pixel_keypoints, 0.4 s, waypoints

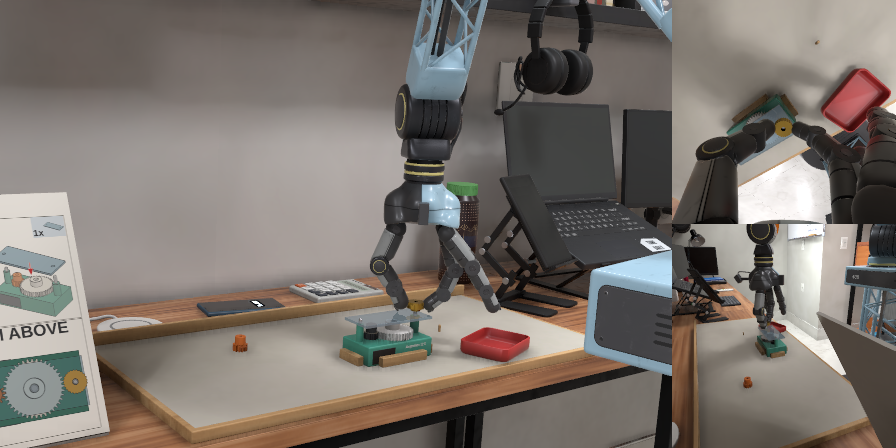R 122 110 1335, -4 99 16, 100 5 -5, 21, tips 0 -24 175, 30 111 167, 0 20 177, -30 111 168. Base. Camera 422, 5 -99 -16

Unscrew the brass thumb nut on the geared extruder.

R584490500574607493584604509t500509497i500487507m500488496r500487508 B500500500
